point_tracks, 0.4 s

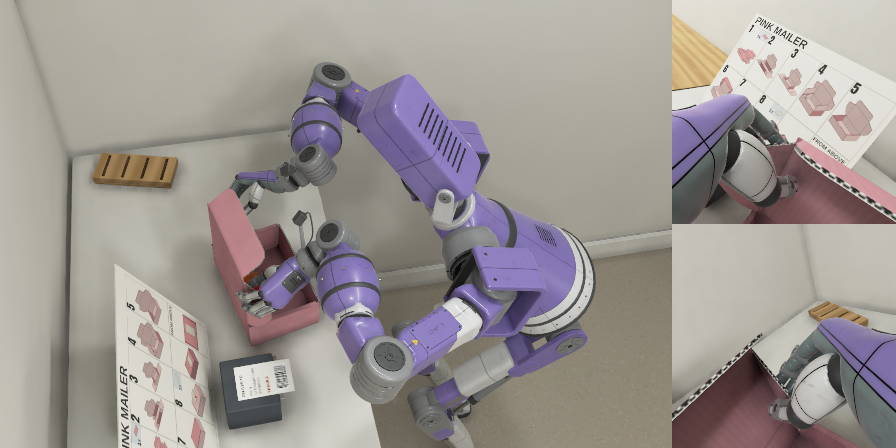R -228 -20 1817, -54 83 12, -71 -53 46, 15, tips 14 33 124, 20 65 127, 5 61 125, -13 63 122. L -182 136 1684, -73 19 66, 35 -72 60, 12, tips 14 -33 123, 22 -59 125, 1 -62 126, -13 -63 121. Base. Camera 1559, 1 -65 -76
0: (259.9, 167.6, 1.802)
1: (236.2, 217.9, 1.809)
2: (225.8, 209.5, 1.825)
3: (0.014, 0.033, 0.124)
4: (0.020, 0.065, 0.127)
5: (0.005, 0.061, 0.125)
6: (-0.013, 0.063, 0.122)
10: (285.7, 281.5, 1.605)
11: (248.4, 284.2, 1.694)
12: (241.8, 296.4, 1.674)
13: (0.014, -0.033, 0.123)
14: (0.022, -0.059, 0.125)
15: (0.001, -0.062, 0.126)
16: (-0.013, -0.063, 0.121)
base: (0.000, 0.000, 0.000)

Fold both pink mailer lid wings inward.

0: (260.1, 170.3, 1.797)
1: (238.3, 222.2, 1.802)
2: (224.6, 211.3, 1.823)
3: (0.015, 0.028, 0.124)
4: (0.022, 0.068, 0.123)
5: (0.004, 0.066, 0.125)
6: (-0.013, 0.067, 0.122)
10: (284.5, 278.5, 1.610)
11: (249.0, 279.0, 1.704)
12: (239.8, 296.0, 1.677)
13: (0.015, -0.027, 0.124)
14: (0.021, -0.067, 0.126)
15: (0.004, -0.067, 0.126)
16: (-0.012, -0.073, 0.121)
